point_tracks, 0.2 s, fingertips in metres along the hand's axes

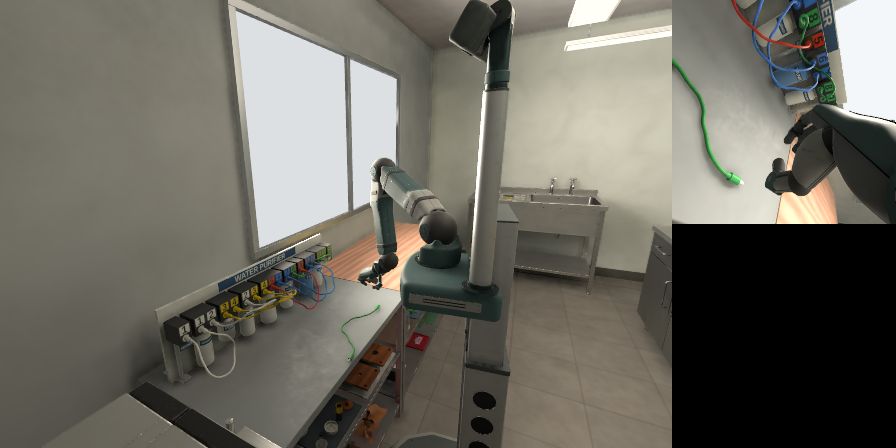R 157 288 1450, 22 75 62, -81 -21 55, 16, tips 17 25 106, 17 68 108, 6 43 74. Base. Camera 768, -4 -97 -25
0: (365.0, 268.5, 1.376)
1: (372.8, 287.3, 1.440)
2: (366.0, 284.8, 1.460)
3 thumb: (0.017, 0.025, 0.106)
4 index: (0.017, 0.068, 0.108)
5 middle: (0.006, 0.043, 0.074)
base: (0.000, 0.000, 0.000)

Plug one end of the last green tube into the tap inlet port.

0: (369.5, 274.8, 1.394)
1: (379.2, 289.5, 1.468)
2: (372.0, 287.7, 1.486)
base: (0.000, 0.000, -0.001)
